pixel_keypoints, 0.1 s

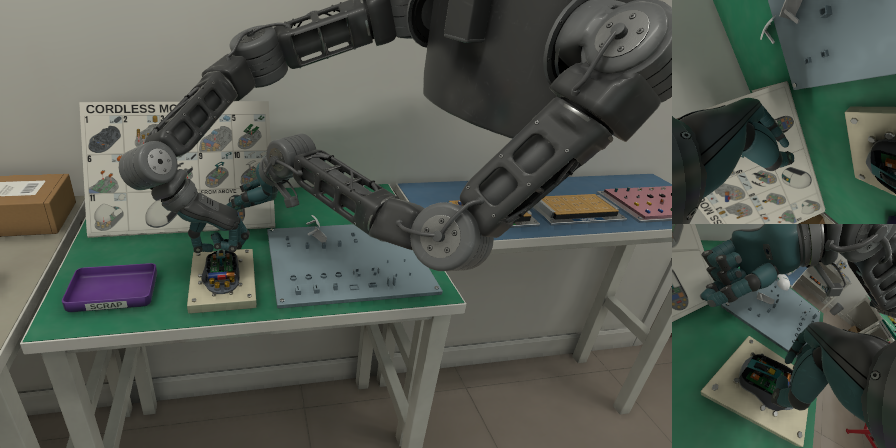R -224 56 937, -5 86 51, 98 -6 21, 13, tips 17 27 106, 17 66 108, 6 43 74, -10 41 66. L -222 -40 1055, -88 40 25, -26 1 -96, 3, tips 15 -34 125, 16 -60 125, 6 -44 74, -10 -41 66. Base. Camera 587, 5 -86 -50

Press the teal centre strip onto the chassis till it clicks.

R380460508377542507391541506t500500500i500500500m500500500r500500500 L445437500395471497402472503t500500500i500499501m500500500r500500500 B500500500
